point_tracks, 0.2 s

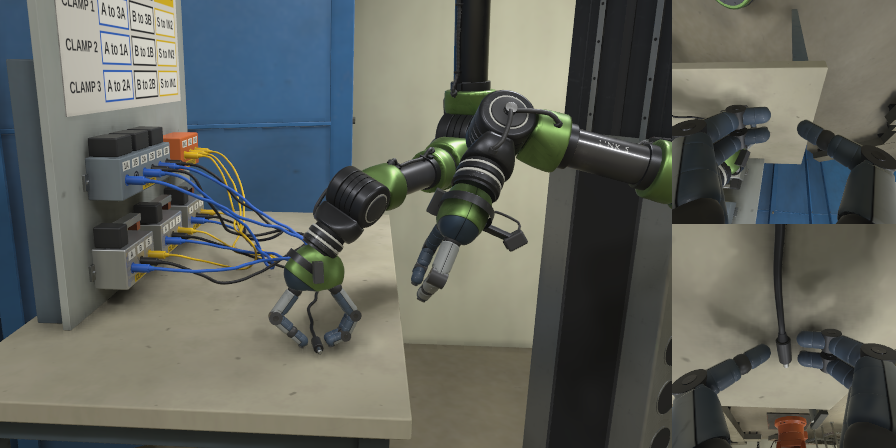R -29 184 901, 3 100 5, 98 -4 18, 26, tips 0 -22 130, 12 21 131, -12 21 130. L 109 89 761, -39 87 30, -18 24 -95, 26, tips 0 22 130, 12 -21 130, -12 -21 130. Base. Camera 405, 1 -97 -25
0: (313.2, 266.0, 0.895)
1: (300.9, 345.9, 0.897)
2: (330.7, 343.5, 0.905)
3: (0.000, -0.022, 0.130)
4: (0.012, 0.021, 0.131)
5: (-0.012, 0.021, 0.130)
10: (463.2, 210.6, 0.725)
11: (419.7, 299.4, 0.739)
12: (421.2, 286.7, 0.783)
13: (0.000, 0.022, 0.130)
14: (0.012, -0.021, 0.130)
15: (-0.012, -0.021, 0.130)
base: (0.000, 0.000, 0.000)

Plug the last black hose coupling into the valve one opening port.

0: (313.9, 268.0, 0.898)
1: (304.1, 347.3, 0.901)
2: (327.4, 345.7, 0.907)
3: (0.000, -0.017, 0.130)
4: (0.012, 0.016, 0.131)
5: (-0.012, 0.016, 0.130)
10: (463.2, 210.5, 0.726)
11: (419.6, 299.3, 0.739)
12: (421.2, 286.5, 0.783)
